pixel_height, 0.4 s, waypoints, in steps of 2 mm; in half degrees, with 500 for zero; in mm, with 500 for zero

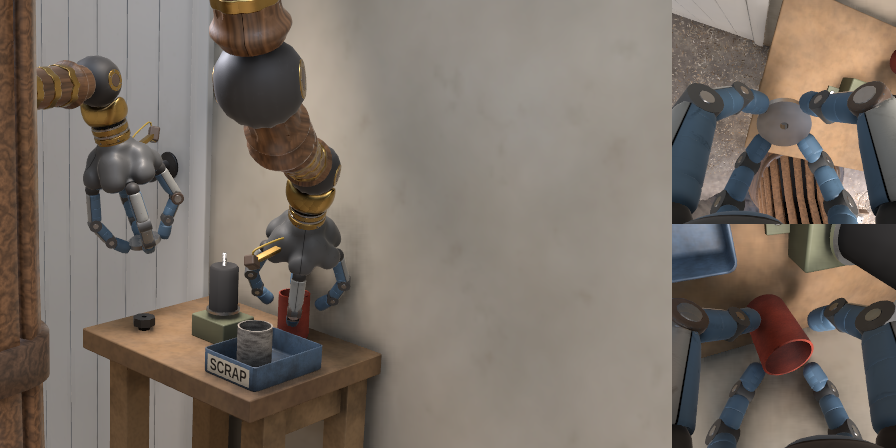R -40 583 1801, -8 89 46, 2 -46 89, 69, tips 0 -45 178, 44 0 179, 0 44 179, -44 0 179. L -304 502 1847, 24 95 19, 90 -30 33, 49, tips 0 34 178, 34 0 178, 0 -34 178, -34 0 179. Camera 1450, 1 24 97, 100 -5 0

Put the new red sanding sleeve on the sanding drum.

R294300431499500499486t500506500i492500500m500491500r508500500 L142235475500500500485t500488495i482501492m500517492r517501492
